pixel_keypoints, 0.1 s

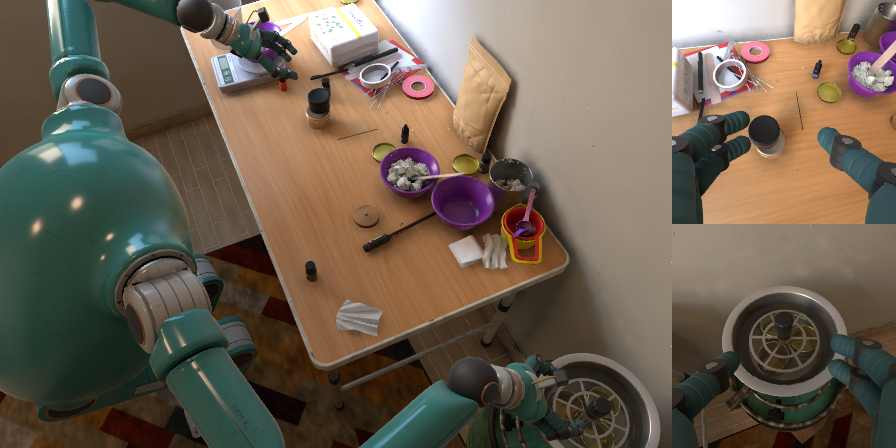R 382 296 901, 78 28 55, 11 81 -57, 74, tips 0 -46 146, 12 46 146, -12 45 147. L -105 -366 1213, 77 26 59, 15 82 -55, 55, tips 0 37 145, 12 -36 146, -12 -36 146. Base. Camera 1030, -5 -55 -84

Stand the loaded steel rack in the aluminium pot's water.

R677747493709716495730804492t500500500i500500500m500501500 L408224500455278498452243502t500500500i500500500m500499500 B500500500
